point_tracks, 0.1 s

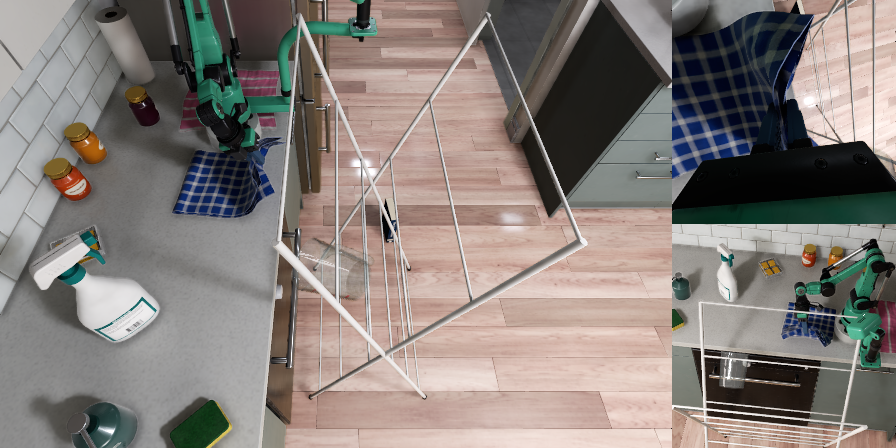R -182 -149 876, 31 34 89, 95 -10 -29, 7. Camera 754, 0 -55 -83
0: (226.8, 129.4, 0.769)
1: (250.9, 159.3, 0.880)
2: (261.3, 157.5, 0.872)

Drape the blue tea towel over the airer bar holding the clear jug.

0: (226.3, 129.1, 0.767)
1: (251.8, 158.8, 0.877)
2: (261.6, 156.9, 0.870)
